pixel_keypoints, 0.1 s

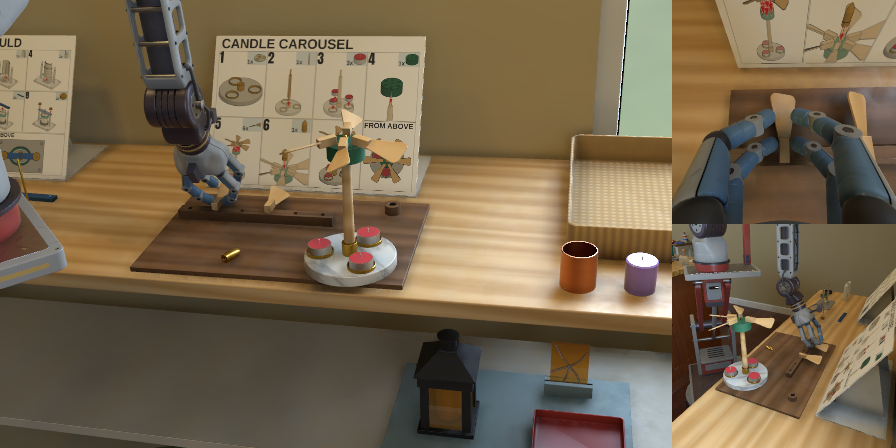R -212 -62 1648, 18 52 84, 97 4 -24, 16, tips 18 -16 145, 18 15 145, -18 15 145, -18 -15 145. Base. Camera 731, -7 -89 -45

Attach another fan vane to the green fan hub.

R364392500376448500392449500t500504499i500495499m500495499r500505499 B500500500
